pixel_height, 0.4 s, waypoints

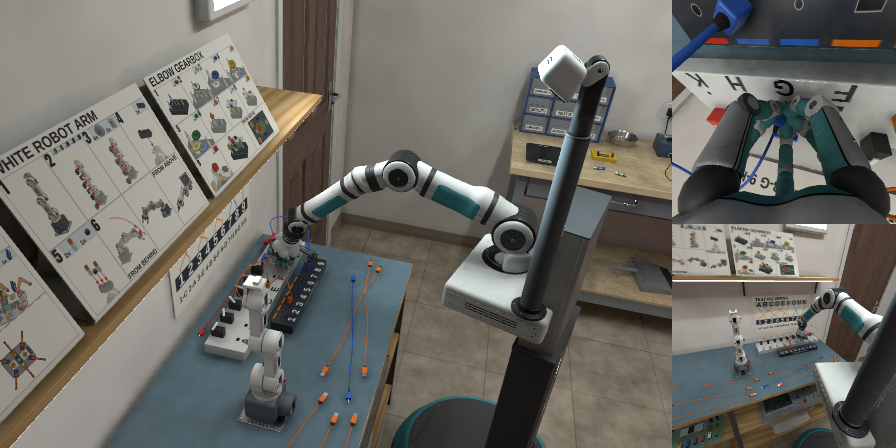R -137 1222 1690, -25 90 35, -94 -13 -32, 11, tips 0 -13 144, 11 -4 144, 7 9 144, -7 15 146, -14 -8 146. Base. Camera 1289, 3 53 85, 100 -5 0

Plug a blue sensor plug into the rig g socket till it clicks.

R281260067482500488489t500500500i498501499m499498499r501492497l505505497 B500500500
